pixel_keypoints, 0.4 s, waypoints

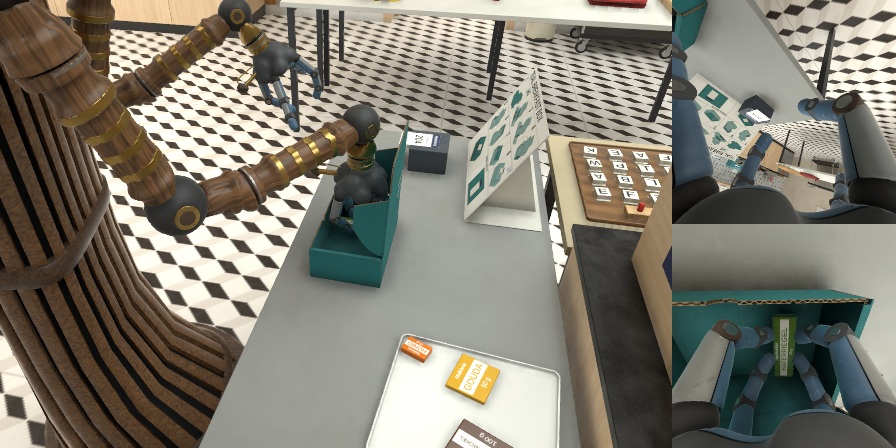R 60 -4 1334, 3 73 69, 85 -38 36, 42, tips 0 -32 178, 31 2 178, 2 30 178, -30 -2 178. L -91 -338 1491, 55 62 56, -83 37 41, 61, tips 0 41 179, 146 0 157, 0 -40 179, -146 0 158. Base. Camera 841, 0 -80 -60

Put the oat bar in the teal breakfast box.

R523448506516508508531498504t501507497i487490494m490489495r511510495 L439264500455324499477305501t500500500i501500500m500500500r500500500
